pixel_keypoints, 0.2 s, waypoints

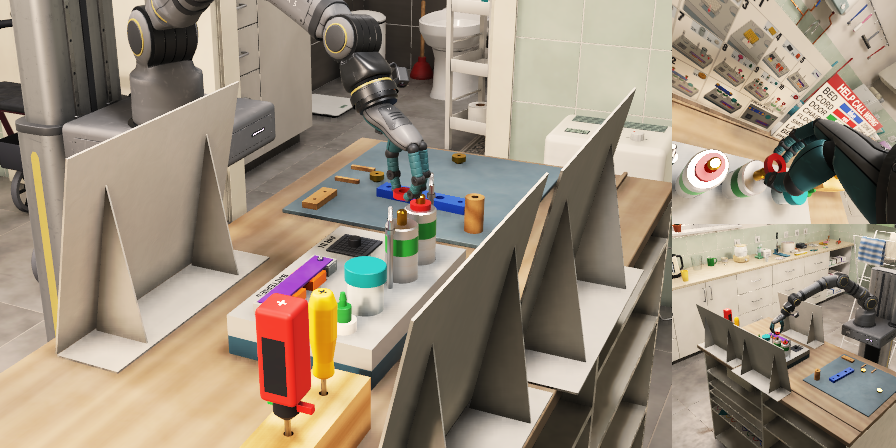R 94 -49 1382, 1 92 39, 55 32 -77, 23, tips 12 21 105, 20 56 106, 5 57 105. Base. Camera 689, -1 -92 -39

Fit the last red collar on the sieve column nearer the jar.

R568330502560452498572461506t502516495i499492498m500491497 B500500500
